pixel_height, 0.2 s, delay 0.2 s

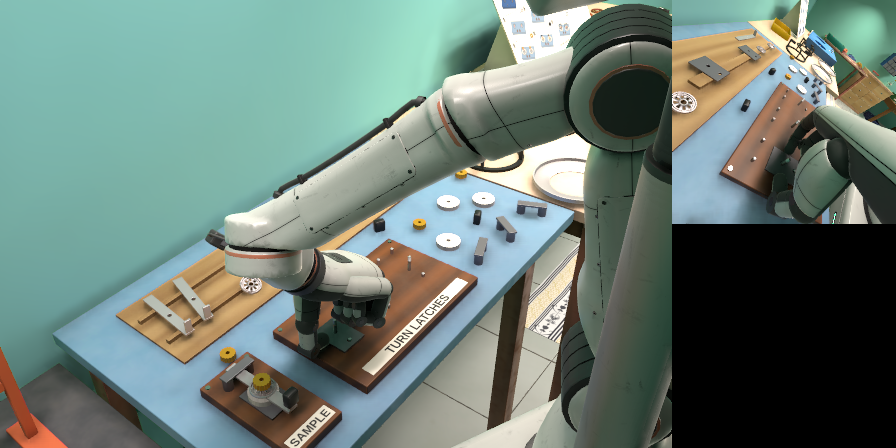R -27 721 741, 0 100 -1, 67 0 74, 22, tips 24 37 155, 24 97 156, 9 63 89, -14 60 80, -31 59 73. Base. Camera 736, -2 57 82, 100 4 0

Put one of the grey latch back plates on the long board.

R337335016500500500502t500499500i500501500m500500500r500499500l500500500 B500500500
